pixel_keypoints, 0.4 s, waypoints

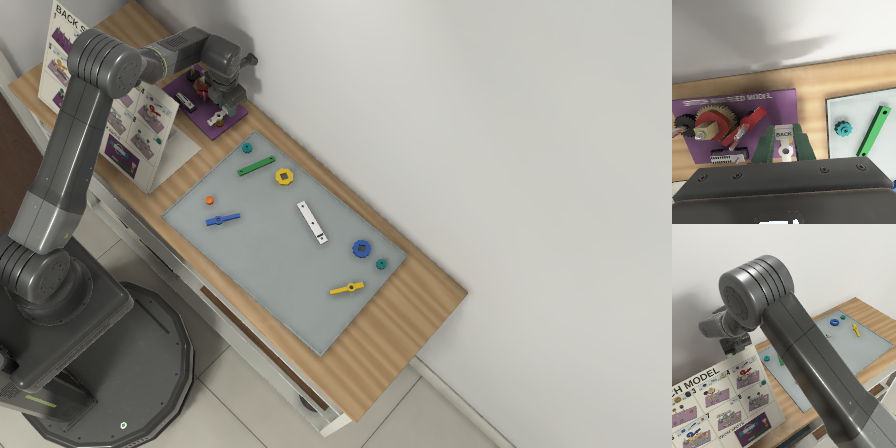R -290 -311 1680, -11 37 92, 70 68 -19, 25. Base. Camera 2376, 11 -37 -92

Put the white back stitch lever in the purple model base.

R389287501389322499394329502 B500500500
